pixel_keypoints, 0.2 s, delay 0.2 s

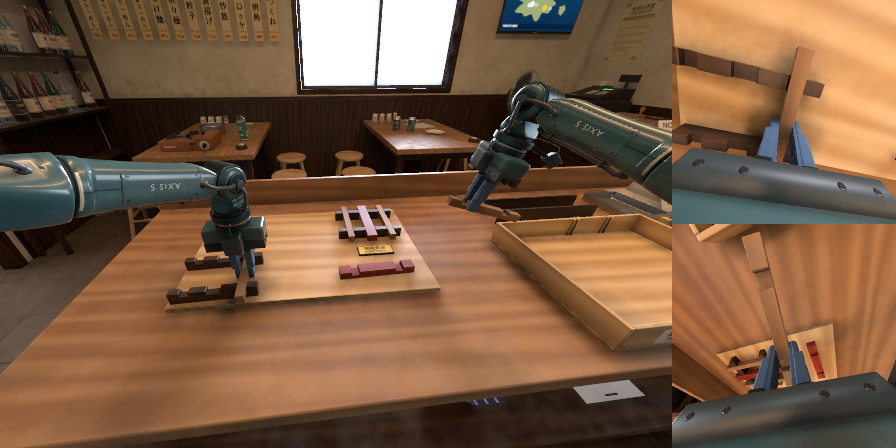R 296 -45 571, -26 79 56, -1 57 -82, 15. L -195 102 560, 0 85 52, 99 -8 12, 15. Base. Head -13 31. Camera 414, 0 -86 -52

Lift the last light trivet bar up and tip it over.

R667391500631464490635471511 L398502507414572504405573508 B500500500 E500500
